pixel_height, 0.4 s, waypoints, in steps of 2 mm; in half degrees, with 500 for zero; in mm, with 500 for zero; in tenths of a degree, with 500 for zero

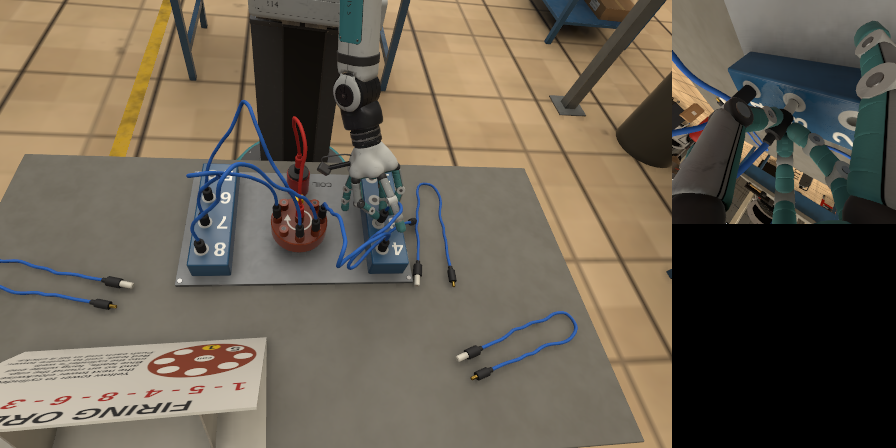R 173 638 452, 33 80 -50, 81 3 58, 13, tips 0 -16 145, 93 -30 143, 7 9 144, -9 14 147, -93 -30 143. Base. Camera 1537, 10 84 54, 99 -12 0

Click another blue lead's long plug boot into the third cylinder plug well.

R380210449500500500488t500506497i499501501m498497499r504492496l502501501 B500500500
